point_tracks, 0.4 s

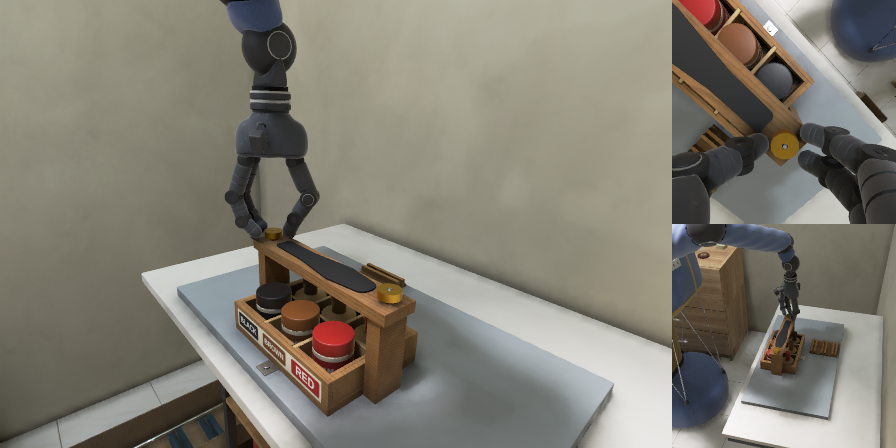R -102 1 619, -3 95 31, -99 -7 13, 30, tips 0 -27 176, 15 26 178, -15 26 178. Base. Camera 376, 3 -95 -31
0: (270.7, 149.0, 0.582)
1: (287.4, 224.5, 0.616)
2: (257.6, 222.2, 0.622)
3: (0.000, -0.027, 0.176)
4: (0.015, 0.026, 0.178)
5: (-0.015, 0.026, 0.178)
base: (0.000, 0.000, 0.000)

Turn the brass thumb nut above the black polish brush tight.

0: (269.5, 149.2, 0.583)
1: (285.6, 220.9, 0.635)
2: (257.6, 226.0, 0.606)
